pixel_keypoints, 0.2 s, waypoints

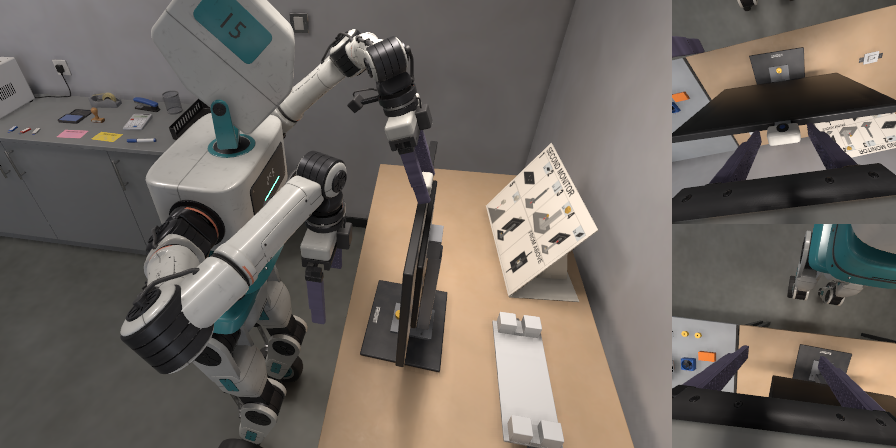R -16 122 822, 2 76 65, 22 -63 74, 128. L 181 -82 872, 37 77 52, 26 -63 73, 85. Base. Camera 965, -2 -76 -65

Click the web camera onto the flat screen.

R488525500 L560334477581394480575438479 B500500500
